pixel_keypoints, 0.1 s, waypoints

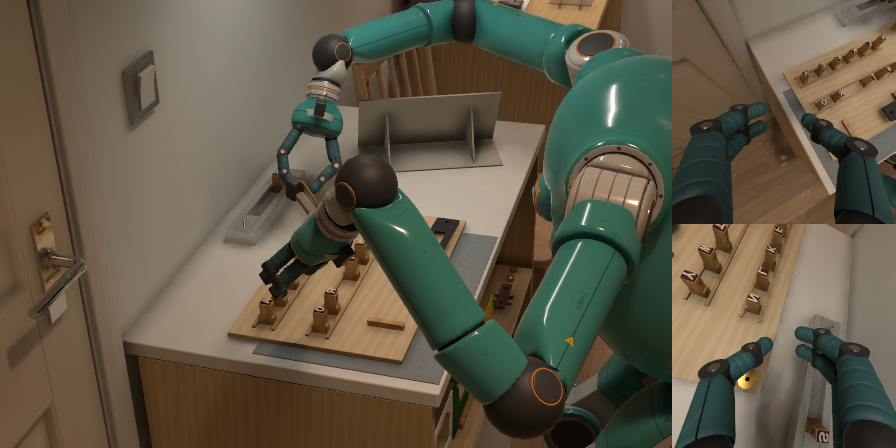R -56 -72 1891, -22 96 -16, -97 -23 -8, 24, tips 0 -21 146, 12 20 146, -12 20 147. L -54 67 1444, -38 47 79, 75 -35 57, 38, tips 0 28 145, 12 -27 146, -12 -27 146. Base. Camera 943, -4 -87 -49

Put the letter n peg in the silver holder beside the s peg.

R497362474493467471470459471t500500500i500500500m500500500 L492512500476562501440588499t500500500i500500500m500500500 B500501500
